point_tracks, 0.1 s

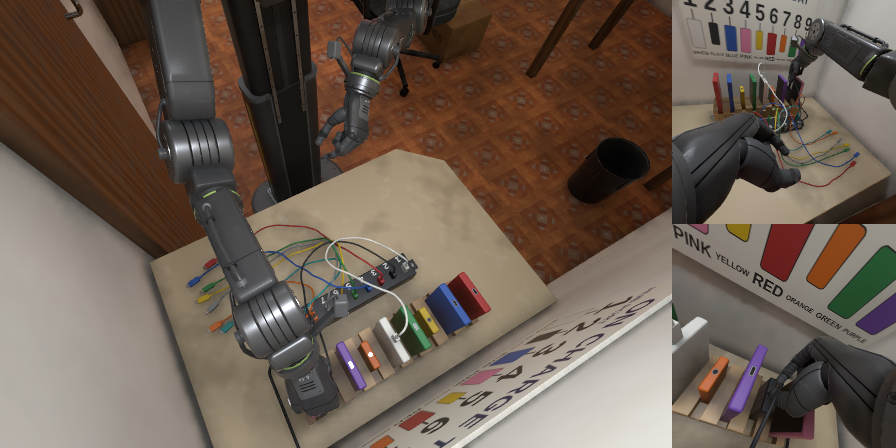R -9 242 555, 13 28 95, 31 90 -31, 2, tips 13 27 103, 14 47 104, 6 37 56, -8 33 50, -17 33 46. L -23 -144 682, -71 51 49, -42 -86 29, 11, tips 13 -23 105, 13 -56 105, 6 -36 62, -9 -34 56, -18 -33 50. Base. Camera 759, 1 -43 -90
0: (314.7, 392.6, 0.441)
1: (326.7, 372.3, 0.558)
2: (331.0, 386.8, 0.552)
3: (0.013, 0.027, 0.103)
4: (0.014, 0.047, 0.104)
5: (0.006, 0.037, 0.056)
6: (-0.008, 0.033, 0.050)
7: (-0.017, 0.033, 0.046)
10: (371.3, 104.8, 0.623)
11: (319.9, 140.5, 0.686)
12: (326.4, 153.4, 0.677)
13: (0.013, -0.023, 0.105)
14: (0.013, -0.056, 0.105)
15: (0.006, -0.036, 0.062)
16: (-0.009, -0.034, 0.056)
17: (-0.018, -0.033, 0.050)
base: (0.000, 0.000, 0.000)

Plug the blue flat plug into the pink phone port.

0: (314.6, 393.0, 0.441)
1: (325.9, 370.0, 0.559)
2: (331.7, 389.7, 0.550)
3: (0.013, 0.023, 0.104)
4: (0.013, 0.055, 0.105)
5: (0.005, 0.037, 0.062)
6: (-0.008, 0.034, 0.055)
7: (-0.017, 0.034, 0.049)
10: (371.2, 104.8, 0.624)
11: (319.8, 140.5, 0.686)
12: (326.4, 153.5, 0.678)
13: (0.014, -0.023, 0.105)
15: (0.005, -0.037, 0.062)
16: (-0.009, -0.034, 0.055)
